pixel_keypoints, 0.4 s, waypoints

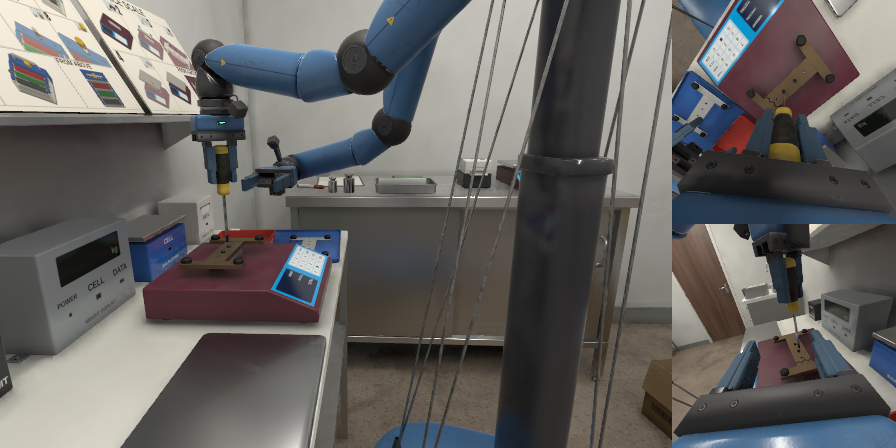R -177 -92 983, -24 30 -92, -97 -5 24, 70. L -232 -97 849, 2 97 25, -85 15 -50, 31. Base. Camera 363, -1 -97 -25

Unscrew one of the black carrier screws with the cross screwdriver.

R443426500 L382338500383429509392428491 B500500500
